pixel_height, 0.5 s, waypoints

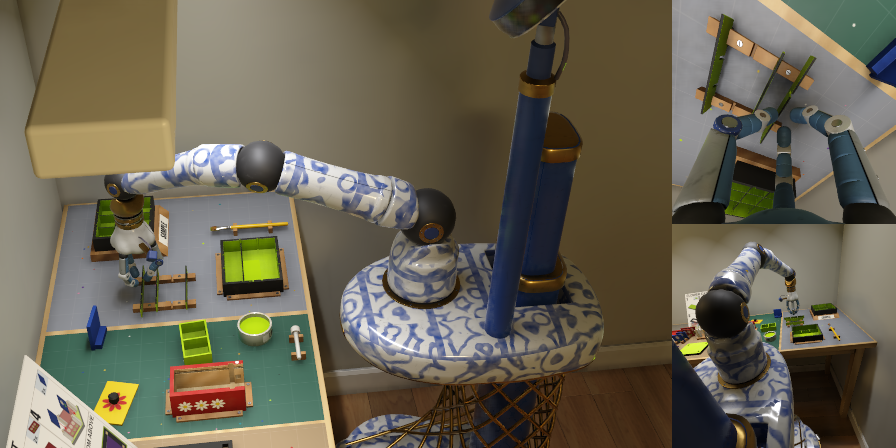R -419 1272 1494, 0 100 0, -99 0 -12, 17, tips 0 -16 147, 14 8 146, -15 9 147. Base. Camera 1331, 1 60 80, 100 -1 0

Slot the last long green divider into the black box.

R139279047500499500501i500500500m500500500 B500500500
